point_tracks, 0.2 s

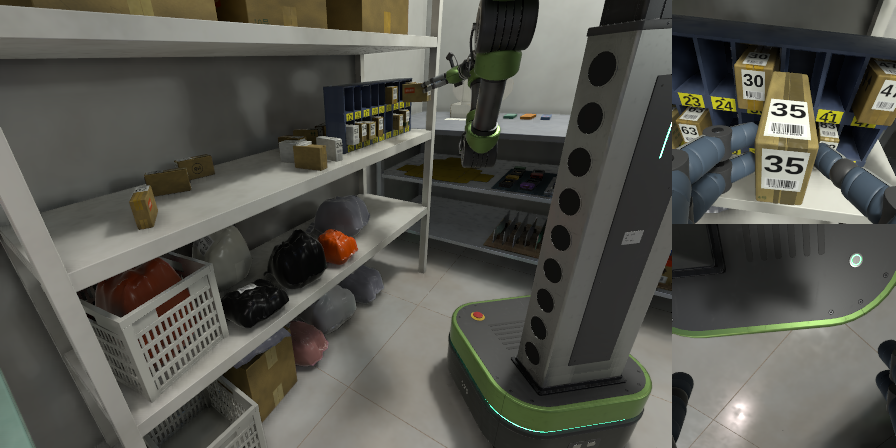R 877 183 1091, 6 91 41, -12 -40 91, 126, tips 0 -75 146, 12 74 147, -12 74 147. L 373 -555 1368, -75 13 65, 57 -37 73, 35, tips 0 27 145, 12 -25 146, -12 -25 147. Base. Camera 1114, -6 -91 -41
0: (616.9, 247.1, 1.042)
1: (626.6, 293.1, 1.025)
2: (588.2, 267.8, 1.158)
3: (0.000, -0.075, 0.146)
4: (0.012, 0.074, 0.147)
5: (-0.012, 0.074, 0.147)
10: (456.1, 73.6, 1.289)
11: (429.5, 85.5, 1.388)
12: (424.5, 86.4, 1.347)
13: (0.000, 0.027, 0.145)
14: (0.012, -0.025, 0.146)
15: (-0.012, -0.025, 0.147)
base: (0.000, 0.000, 0.000)

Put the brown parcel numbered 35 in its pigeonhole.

0: (616.9, 247.1, 1.042)
1: (626.6, 293.1, 1.025)
2: (588.1, 267.8, 1.158)
10: (452.8, 73.5, 1.304)
11: (426.9, 85.1, 1.400)
12: (422.7, 85.8, 1.372)
13: (0.000, 0.016, 0.142)
14: (0.012, -0.017, 0.145)
15: (-0.012, -0.016, 0.145)
